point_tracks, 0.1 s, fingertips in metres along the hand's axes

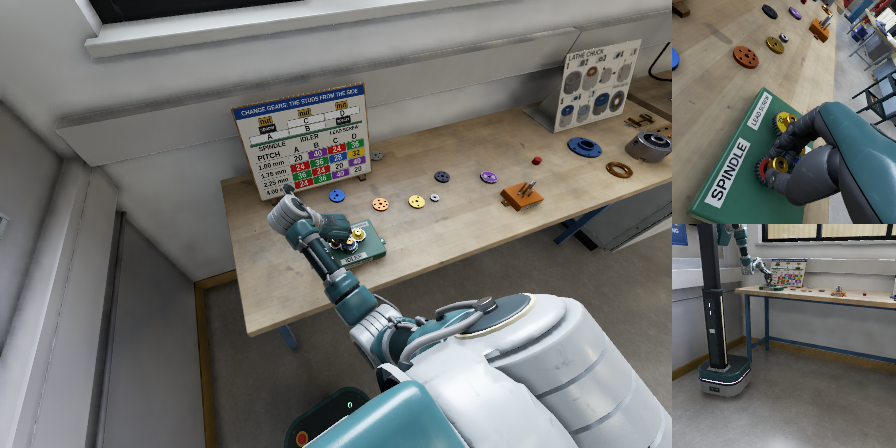R -1 42 788, 7 55 83, 94 -32 13, 11, tips 18 30 124, 24 54 125, 6 57 126, -10 43 56, -22 42 51. Base. Head -30 54. Camera 1596, 0 -58 -81
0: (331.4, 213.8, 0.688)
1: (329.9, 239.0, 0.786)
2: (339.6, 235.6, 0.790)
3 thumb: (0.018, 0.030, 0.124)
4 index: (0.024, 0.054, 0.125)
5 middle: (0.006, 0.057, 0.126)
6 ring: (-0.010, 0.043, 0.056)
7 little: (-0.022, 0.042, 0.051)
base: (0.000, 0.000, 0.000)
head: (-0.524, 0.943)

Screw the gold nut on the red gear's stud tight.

0: (330.8, 213.4, 0.687)
1: (331.2, 238.4, 0.785)
2: (338.0, 238.8, 0.783)
3 thumb: (0.012, 0.045, 0.118)
4 index: (0.021, 0.044, 0.120)
5 middle: (0.005, 0.042, 0.117)
6 ring: (-0.010, 0.043, 0.055)
head: (-0.523, 0.943)
